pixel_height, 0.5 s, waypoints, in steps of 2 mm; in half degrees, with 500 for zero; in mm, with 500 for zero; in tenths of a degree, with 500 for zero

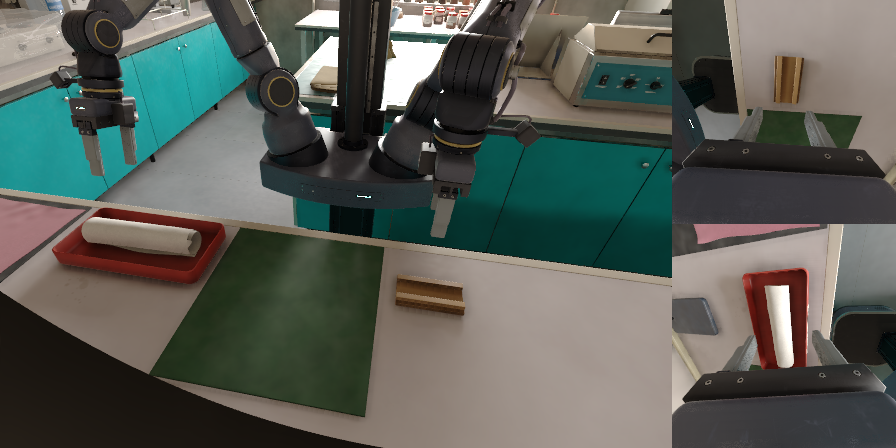R -415 352 629, -4 96 -26, 16 26 95, 80. L 170 340 466, 0 100 0, -20 0 -98, 61. Base. Camera 1365, 2 61 79, 100 -3 0

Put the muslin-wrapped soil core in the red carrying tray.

R115162507 L437214513 B500500500
